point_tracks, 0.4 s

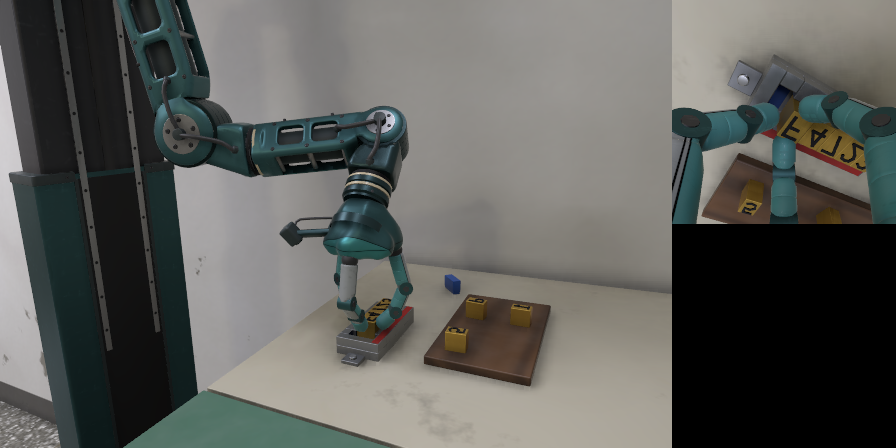R 39 125 645, 4 97 23, 47 -22 86, 21, tips 0 -13 148, 19 11 152, -19 11 152. Camera 1129, -4 -97 -22
0: (362.1, 229.4, 0.618)
1: (357.8, 324.0, 0.628)
2: (370.8, 312.1, 0.663)
3: (0.000, -0.013, 0.148)
4: (0.019, 0.011, 0.152)
5: (-0.019, 0.011, 0.152)

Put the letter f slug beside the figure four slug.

0: (362.5, 230.4, 0.621)
1: (356.8, 326.4, 0.625)
2: (373.0, 311.3, 0.670)
3: (0.000, -0.026, 0.153)
4: (0.022, 0.013, 0.152)
5: (-0.022, 0.013, 0.152)
